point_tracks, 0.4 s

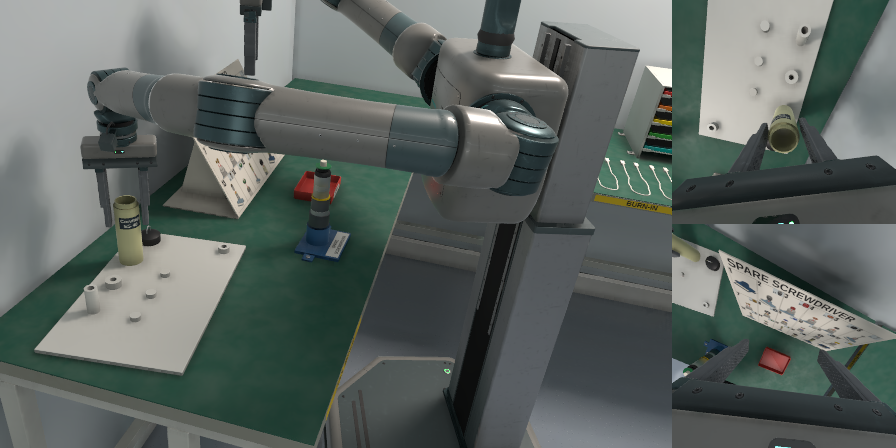R -202 -386 1413, -8 87 49, -7 -50 87, 128. L -410 -11 1166, -8 87 49, -96 6 -27, 57. Camera 701, 8 -87 -49
0: (250.9, 8.4, 1.354)
1: (248.6, 69.5, 1.349)
2: (251.9, 53.3, 1.477)
10: (120.4, 161.3, 1.106)
11: (105.4, 218.5, 1.155)
12: (146.6, 216.2, 1.176)

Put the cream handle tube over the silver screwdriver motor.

0: (251.0, 8.4, 1.354)
1: (248.6, 69.5, 1.349)
2: (251.9, 53.3, 1.477)
10: (120.5, 160.5, 1.105)
11: (110.4, 217.6, 1.156)
12: (142.0, 215.6, 1.172)
